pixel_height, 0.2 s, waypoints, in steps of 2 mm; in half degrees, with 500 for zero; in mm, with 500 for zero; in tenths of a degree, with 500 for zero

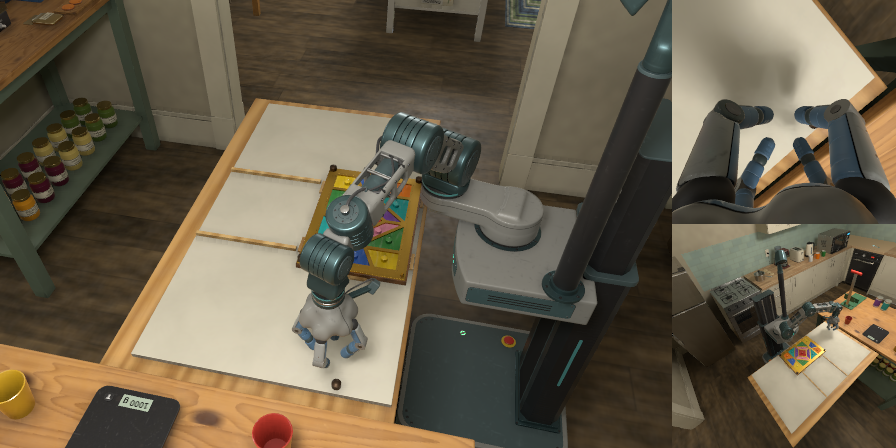R -14 973 651, 1 100 1, -29 1 -96, 44, tips 0 -32 157, 32 0 157, 0 31 158, -31 0 158. Base. Camera 1894, 0 70 72, 100 0 0

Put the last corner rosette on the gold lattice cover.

R334364458499474500500t500500500i500500500m500500500r500500500 B500500500
